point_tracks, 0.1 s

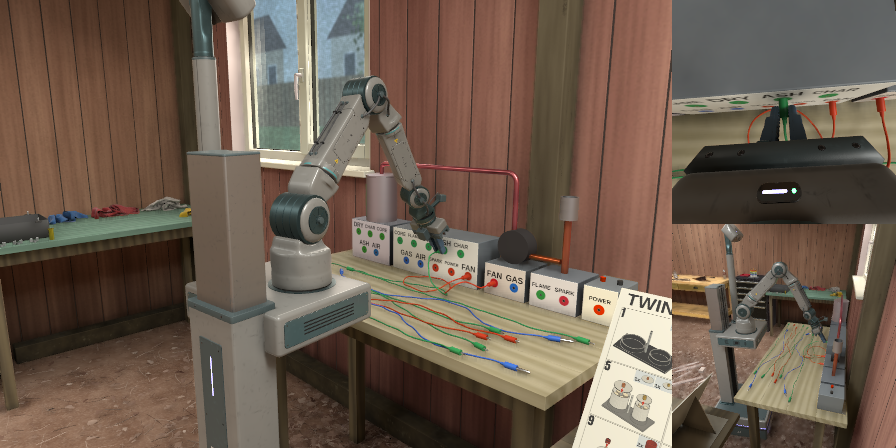R 331 81 1672, 43 75 50, 64 13 -75, 12. Base. Camera 522, -2 -98 -19
0: (425.6, 219.9, 1.612)
1: (434.5, 247.3, 1.684)
2: (442.4, 249.0, 1.660)
base: (0.000, 0.000, 0.000)

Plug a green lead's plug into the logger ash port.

0: (428.1, 220.1, 1.622)
1: (438.2, 246.6, 1.694)
2: (445.1, 248.0, 1.673)
